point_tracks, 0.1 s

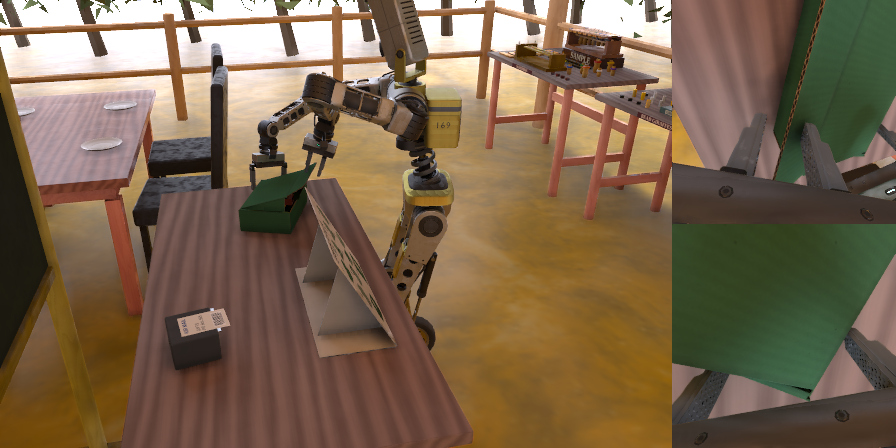R -251 -144 2160, -3 95 31, -86 13 -49, 110. L -79 -185 2021, -26 84 47, -95 -31 2, 35. Base. Camera 906, -2 -89 -45
0: (267.5, 152.3, 2.123)
1: (283.5, 182.5, 2.191)
2: (251.3, 185.9, 2.128)
10: (320.9, 138.4, 1.964)
11: (304.8, 167.4, 2.021)
12: (319.7, 172.2, 2.020)
base: (0.000, 0.000, 0.000)

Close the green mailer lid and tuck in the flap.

0: (267.4, 152.2, 2.123)
1: (283.5, 182.4, 2.191)
2: (251.3, 185.8, 2.128)
10: (325.3, 151.0, 1.981)
11: (309.0, 179.2, 2.039)
12: (323.7, 184.1, 2.038)
